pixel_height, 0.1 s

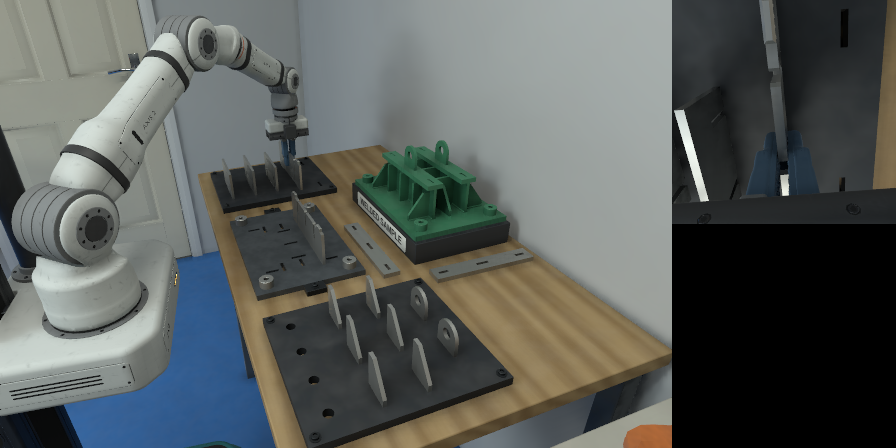R -149 479 1263, 0 100 0, 94 0 35, 6. Base. Camera 527, -2 48 88, 100 3 0

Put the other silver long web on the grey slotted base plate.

R288156061500500500494
